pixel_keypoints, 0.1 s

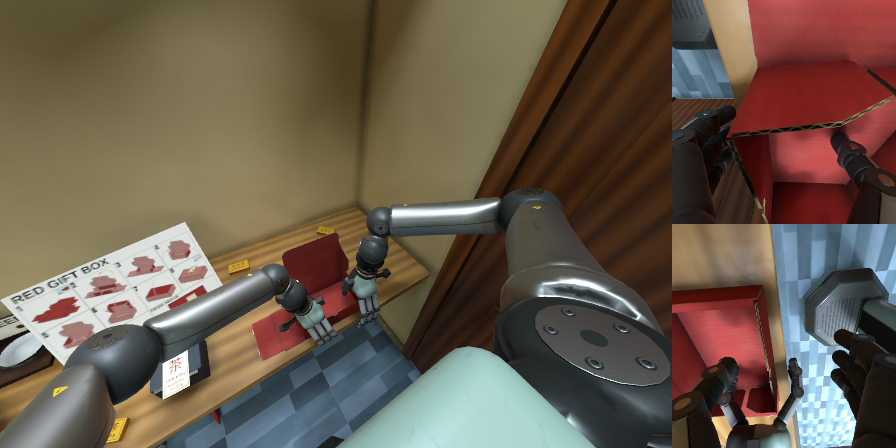R 59 254 726, -16 82 55, 51 55 -67, 100, tips 0 -59 145, 23 58 147, 0 58 147, -23 58 147. L -49 325 771, 30 62 73, -44 -59 68, 97, tips 0 59 145, 23 -56 147, 0 -56 147, -23 -56 147. Base. Camera 1551, 0 -75 -66

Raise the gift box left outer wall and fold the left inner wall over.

R523594514505608516527658508t500500500i500500500m500500500r500500500 L469627510479629500491668509t500493501i500500500m500500500r500500500 B500500500
